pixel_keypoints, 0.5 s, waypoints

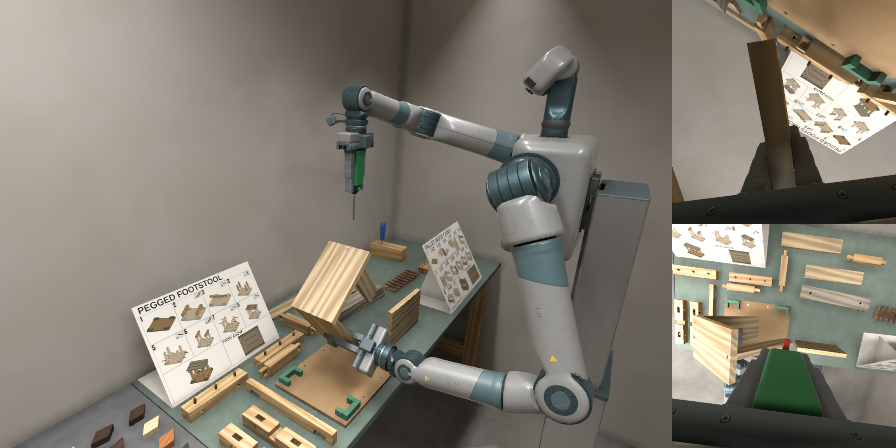R 56 -114 1184, -2 95 30, 61 -23 76, 42. L -14 318 1132, -80 -19 57, -47 79 -40, 18. Base. Camera 823, 1 -95 -31

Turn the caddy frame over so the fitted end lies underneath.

R518385500512445503522441497 L537666529503649535504640520 B500500500
